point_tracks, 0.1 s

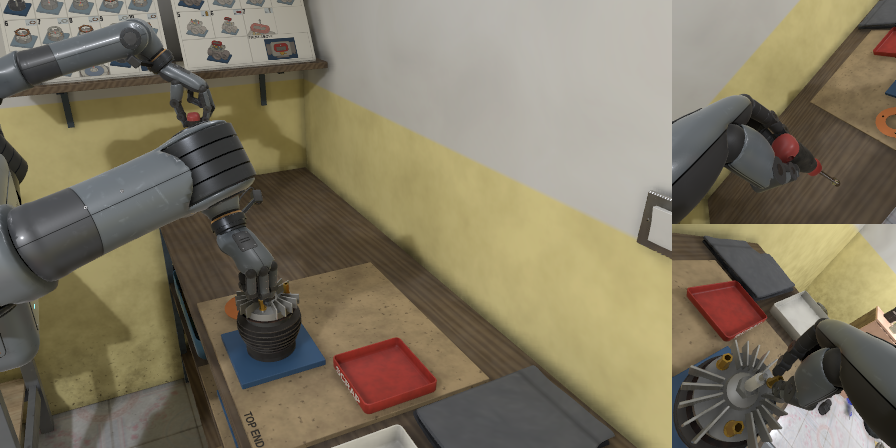R -141 137 1033, 0 90 43, 66 32 -68, 0, tips 15 36 123, 24 56 125, 6 44 71, -13 40 63. L -337 -245 1317, 1 90 43, -99 6 -10, 20, tips 16 -28 124, 25 -68 125, 6 -60 123, -14 -43 57. Base. Camera 738, -2 -90 -43
0: (255.3, 239.1, 0.981)
1: (256.5, 294.4, 1.039)
2: (262.6, 298.8, 1.026)
3: (0.015, 0.036, 0.123)
4: (0.024, 0.056, 0.125)
5: (0.006, 0.044, 0.071)
6: (-0.013, 0.040, 0.063)
10: (186.6, 68.1, 1.265)
11: (184.5, 120.1, 1.315)
12: (201.6, 119.4, 1.319)
13: (0.016, -0.028, 0.124)
14: (0.025, -0.068, 0.125)
15: (0.006, -0.060, 0.123)
16: (-0.014, -0.043, 0.057)
base: (0.000, 0.000, 0.000)

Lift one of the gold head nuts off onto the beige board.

0: (255.2, 239.1, 0.981)
1: (256.4, 294.4, 1.039)
2: (262.5, 298.8, 1.026)
3: (0.018, 0.047, 0.120)
4: (0.023, 0.044, 0.120)
5: (0.006, 0.044, 0.069)
6: (-0.013, 0.040, 0.061)
10: (186.6, 67.9, 1.264)
11: (187.6, 119.8, 1.315)
12: (198.4, 119.4, 1.318)
13: (0.019, -0.042, 0.120)
14: (0.024, -0.056, 0.122)
15: (0.006, -0.058, 0.123)
